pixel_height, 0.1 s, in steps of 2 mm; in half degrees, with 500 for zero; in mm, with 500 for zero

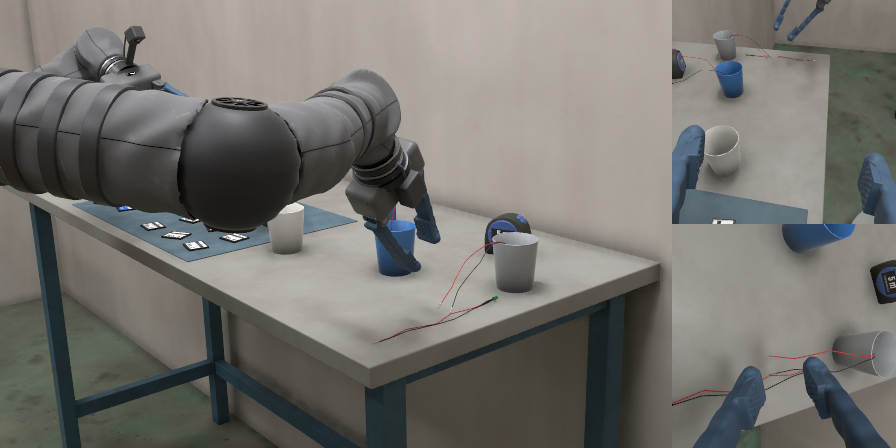R 93 343 1099, 31 79 53, 59 -59 55, 33. L -275 231 1452, 64 46 -61, -73 15 -66, 124. Camera 1296, -1 27 96, 100 4 0

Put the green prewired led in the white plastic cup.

R424267467490487492497 L176127533500500500500
